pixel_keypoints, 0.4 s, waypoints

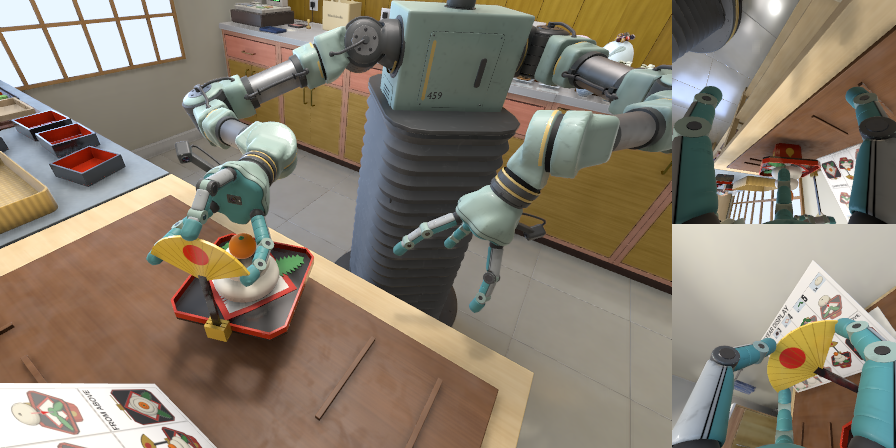R -159 22 378, -22 61 -76, -6 77 63, 88, tips 0 -19 147, 59 35 146, -59 35 146. L 178 65 553, -42 71 57, 46 71 -53, 142, tips 0 82 146, 71 -41 147, -71 -41 146. Base. Camera 515, 5 -77 -63

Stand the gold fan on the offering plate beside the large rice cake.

R408455516354493535370578507t500511495i495492501m505492501 L654479500637615503577507498t500500500i500500500m499499500 B500500500
